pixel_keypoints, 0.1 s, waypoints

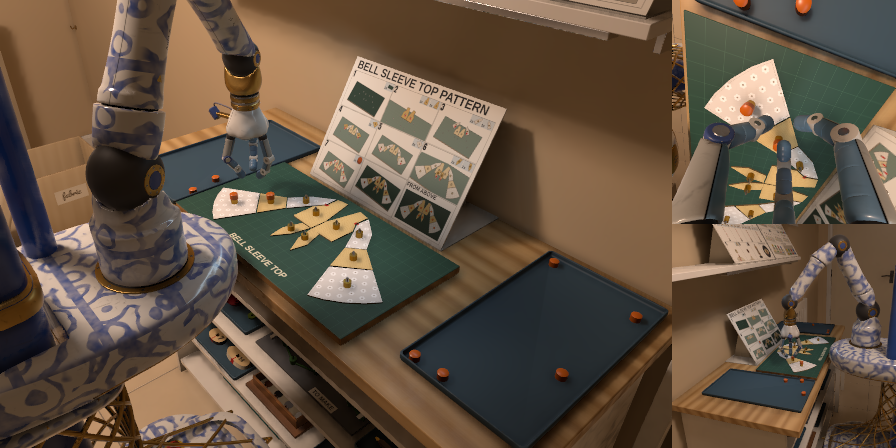R -186 -119 1290, 0 83 55, 88 -26 39, 28, tips 0 -22 146, 19 11 146, -19 11 146. Base. Camera 693, 0 -83 -55

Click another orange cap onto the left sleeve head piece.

R379325549377406539391391554t500500500i500499500m500500500 B500500500
